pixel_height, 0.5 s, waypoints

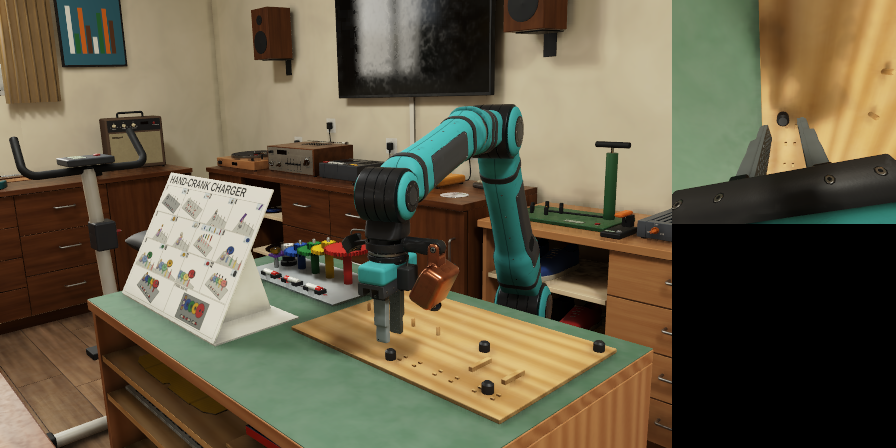R 71 389 948, 0 100 1, 57 -1 82, 33. Camera 446, -1 22 98, 100 4 0

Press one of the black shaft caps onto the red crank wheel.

R389332053500499501500
